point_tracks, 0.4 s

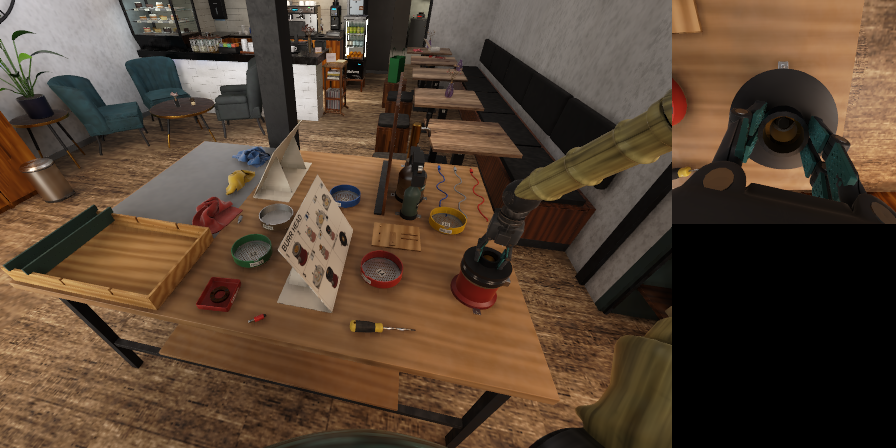R 483 103 875, 0 76 65, 87 32 -38, 55. Base. Head -16 40. Camera 817, 0 -77 -64
0: (504.2, 227.0, 0.797)
1: (476.5, 251.5, 0.890)
2: (502.4, 260.2, 0.861)
base: (0.000, 0.000, 0.000)
head: (-0.278, 0.698)

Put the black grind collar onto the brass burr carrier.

0: (503.8, 227.2, 0.798)
1: (480.0, 249.6, 0.897)
2: (498.4, 262.7, 0.854)
head: (-0.277, 0.697)
